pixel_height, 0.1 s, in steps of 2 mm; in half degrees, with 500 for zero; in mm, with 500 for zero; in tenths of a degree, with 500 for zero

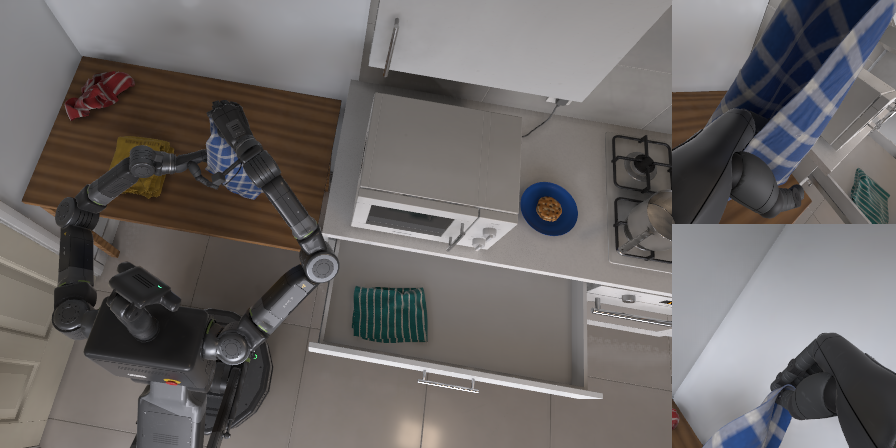R -265 1100 686, -49 61 63, -30 -79 54, 0, tips 13 42 124, 21 50 125, 3 47 126, -13 47 122, -28 49 109. L -279 1337 619, 75 44 -49, -55 1 -84, 44, tips 15 -17 124, 21 -76 126, 4 -76 125, -12 -77 121, -28 -79 109. Base. Camera 2441, 5 94 34, 100 -5 0

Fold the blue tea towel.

R212114671t507537479i498478489m502489493r500500500l500500500 L220177552500500500499t500500500i500500500m500500500r500499500l500500500 B500500500
